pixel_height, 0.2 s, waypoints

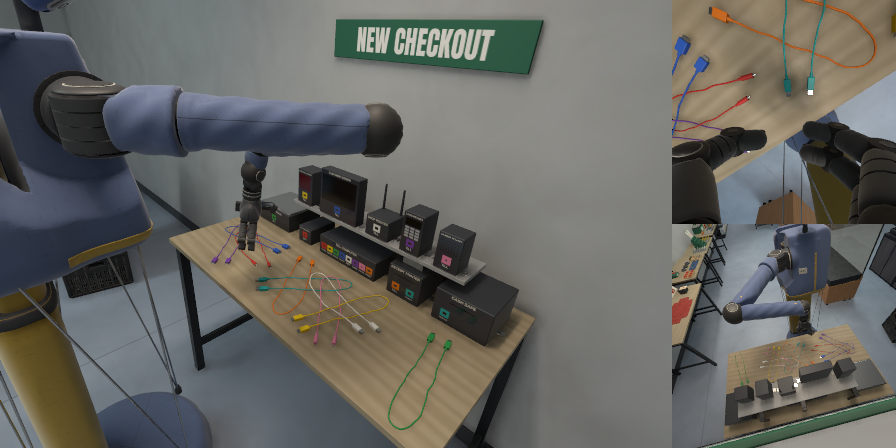R -264 625 1068, -11 99 4, 7 5 -100, 40, tips 0 -32 158, 15 31 160, -15 31 160. Base. Camera 787, 3 45 89, 100 -6 0

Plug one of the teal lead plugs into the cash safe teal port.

R250241165499494496501t500500500i500500500m500500500 B500500500
